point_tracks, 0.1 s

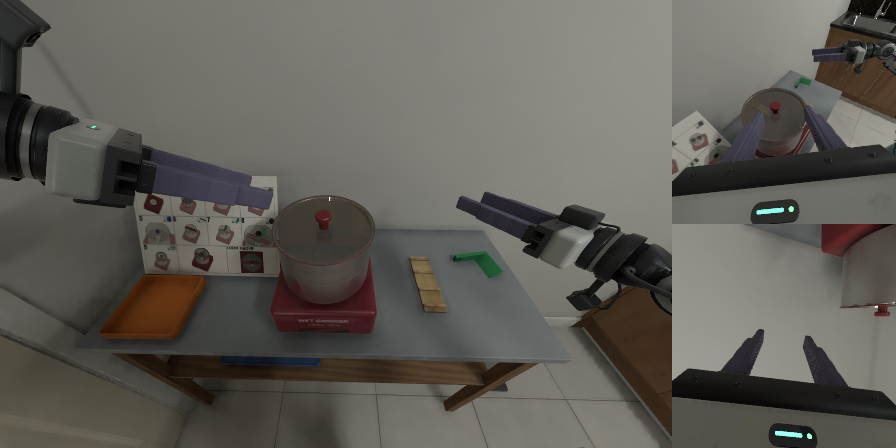R 277 -44 438, -47 -46 75, -88 16 -45, 70. L -119 -48 312, 72 11 69, 60 40 -69, 70. Base. Camera 579, 0 -75 -66
0: (550.0, 229.8, 0.347)
1: (489.5, 197.9, 0.458)
2: (462.3, 203.2, 0.418)
10: (134.8, 162.8, 0.230)
11: (261.7, 198.7, 0.281)
12: (239.8, 179.8, 0.343)
base: (0.000, 0.000, 0.000)

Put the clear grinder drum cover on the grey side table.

0: (528.3, 225.7, 0.366)
1: (477.0, 199.0, 0.480)
2: (450.3, 197.0, 0.438)
10: (176.7, 179.8, 0.245)
11: (287.4, 207.4, 0.311)
12: (255.6, 189.2, 0.365)
